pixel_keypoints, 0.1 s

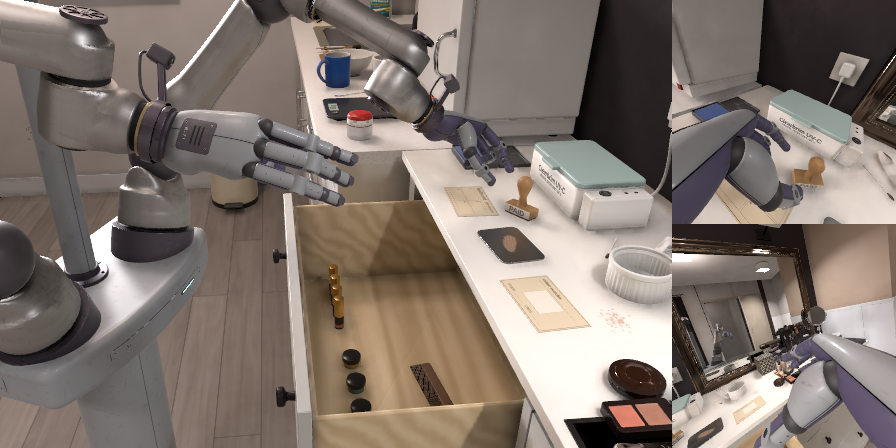R -33 -64 686, 73 28 62, 63 8 -77, 106, tips 16 -12 136, 28 115 137, 5 116 138, -18 116 134. L 289 -93 1100, 54 84 -8, -58 30 -75, 26, tips 16 -17 137, 26 -85 138, 6 -36 98, -11 -31 88. Camera 1422, 0 -88 -47

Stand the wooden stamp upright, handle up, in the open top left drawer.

R380353500 L623341500654429499665417502t500501500i500500500m500500500r500500500
